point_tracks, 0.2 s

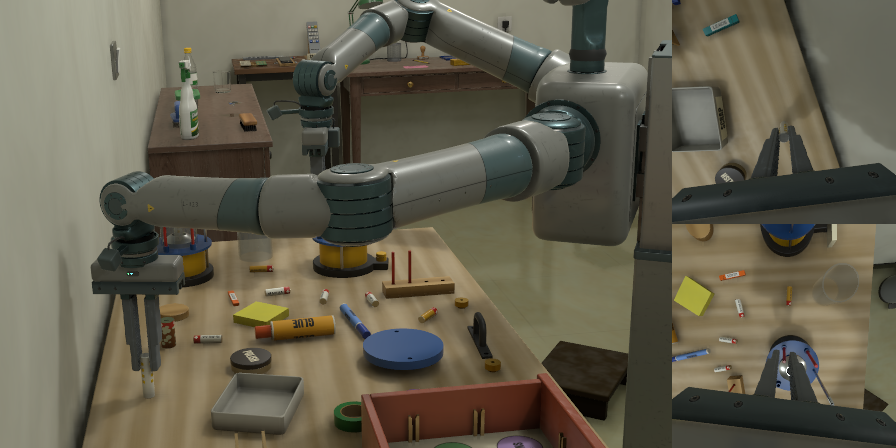R -35 -40 1969, 2 95 30, 8 -30 95, 17. L -291 211 1474, 3 95 30, -100 0 9, 17. Base. Camera 688, -3 -96 -30
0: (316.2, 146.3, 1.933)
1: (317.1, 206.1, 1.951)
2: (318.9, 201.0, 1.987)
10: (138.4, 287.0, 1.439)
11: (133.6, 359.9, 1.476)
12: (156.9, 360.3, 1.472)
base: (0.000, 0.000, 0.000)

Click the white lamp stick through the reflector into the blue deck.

0: (316.2, 144.9, 1.932)
1: (317.1, 204.7, 1.950)
2: (318.9, 199.6, 1.986)
10: (138.2, 285.1, 1.438)
11: (138.6, 358.2, 1.474)
12: (151.3, 358.4, 1.472)
